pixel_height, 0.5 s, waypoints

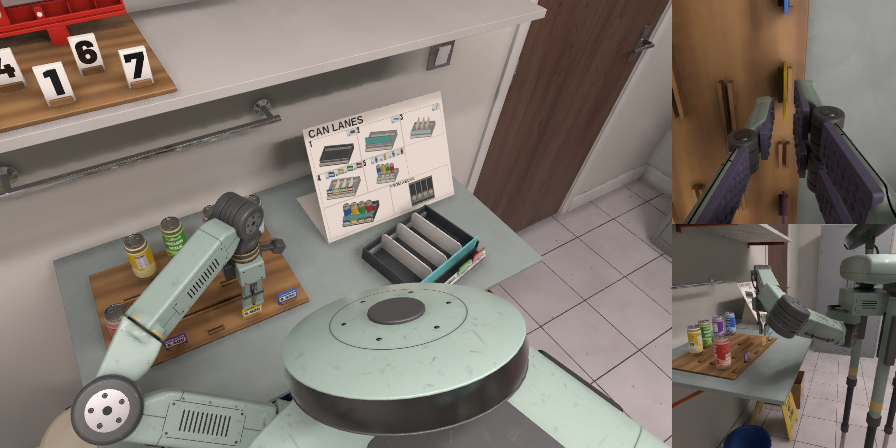R -147 865 611, 0 100 0, 48 0 -88, 14. Base. Camera 948, 3 72 69, 100 -4 0

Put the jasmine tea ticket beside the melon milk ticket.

R251304048500501501500
